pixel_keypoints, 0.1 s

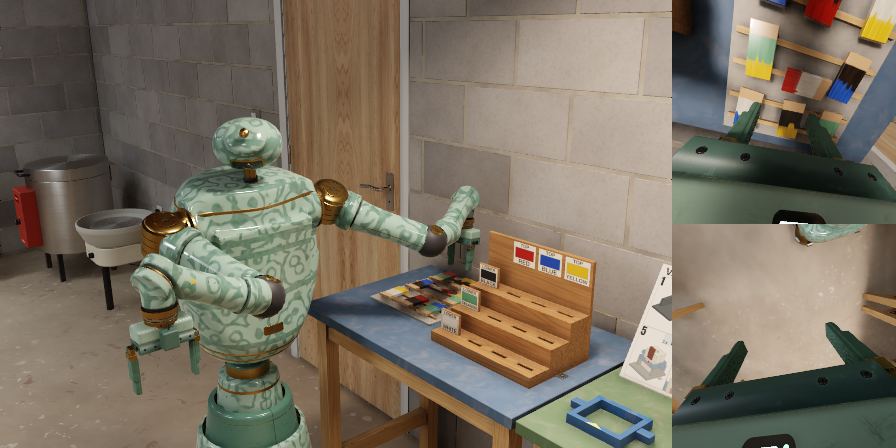R -331 300 1368, 3 96 29, 80 -20 57, 110. L 397 127 2245, -4 97 23, -63 -20 75, 63. Base. Camera 1663, -3 -96 -29

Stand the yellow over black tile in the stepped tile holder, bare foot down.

R325643500300743500361711500 L628510520614559519634568519 B500500500
